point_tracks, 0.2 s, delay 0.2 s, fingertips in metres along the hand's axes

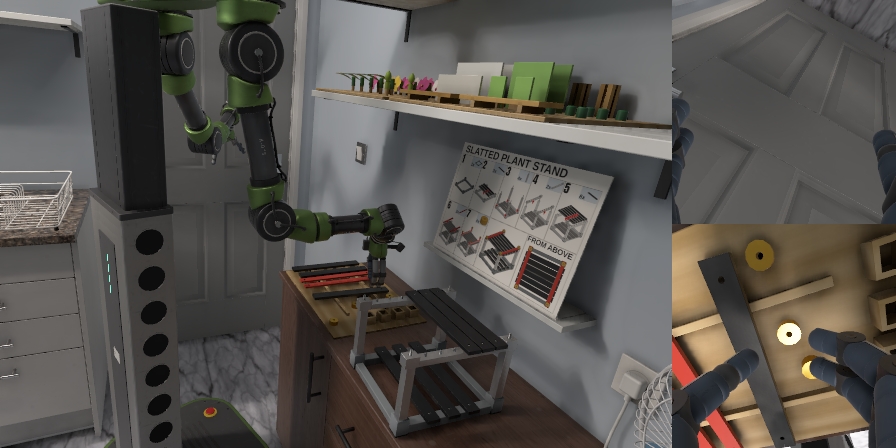R 118 174 1340, -9 94 34, 18 35 -92, 36, tips 0 -27 145, 12 26 147, -12 26 146. L -497 -315 1948, -6 68 73, -76 45 -47, 126, tips 0 75 145, 12 -74 147, -12 -74 147. Base. Camera 1471, 8 -94 -32
0: (376.7, 243.2, 1.299)
1: (369.9, 274.0, 1.366)
2: (374.5, 282.2, 1.314)
3 thumb: (0.000, -0.027, 0.145)
4 index: (0.012, 0.026, 0.147)
5 middle: (-0.012, 0.026, 0.146)
10: (223.6, 132.8, 1.860)
11: (212.9, 160.5, 1.914)
12: (240.8, 148.8, 1.983)
13 thumb: (0.000, 0.075, 0.145)
14 index: (0.012, -0.074, 0.147)
15 middle: (-0.012, -0.074, 0.147)
base: (0.000, 0.000, 0.000)

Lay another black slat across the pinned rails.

0: (369.6, 247.9, 1.355)
1: (362.3, 278.1, 1.417)
2: (369.1, 285.5, 1.368)
5 middle: (-0.012, 0.025, 0.146)
10: (223.6, 132.9, 1.860)
11: (212.9, 160.6, 1.914)
12: (240.8, 148.8, 1.983)
